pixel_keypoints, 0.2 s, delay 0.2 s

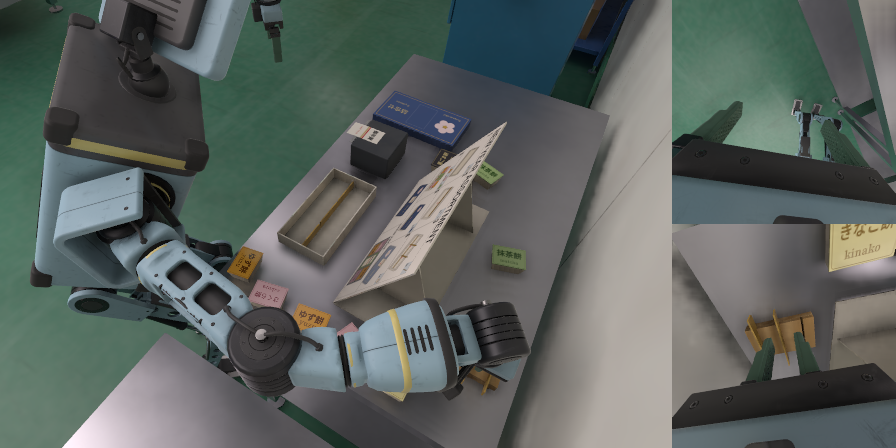R 239 242 757, 11 45 89, -86 -41 31, 28. L -168 -488 1157, 0 60 80, 24 78 -58, 110. Base. Camera 1677, 0 -60 -80

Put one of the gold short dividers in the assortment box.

R652673519652703516626683516 L432166500 B500500500
